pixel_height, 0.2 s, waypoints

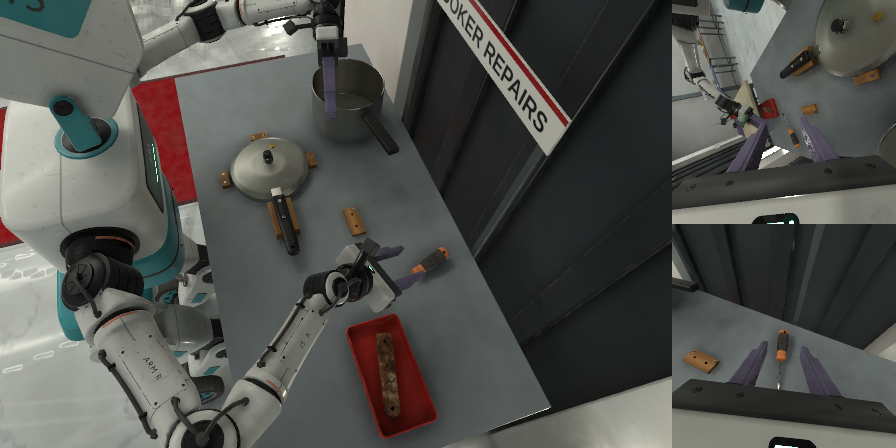R 173 850 408, 67 57 47, 57 1 -82, 60. L 7 741 740, 7 56 -82, 0 83 56, 60. Base. Camera 971, 2 86 51, 100 -2 0

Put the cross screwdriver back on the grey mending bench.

R407263120 L330110230500500500500
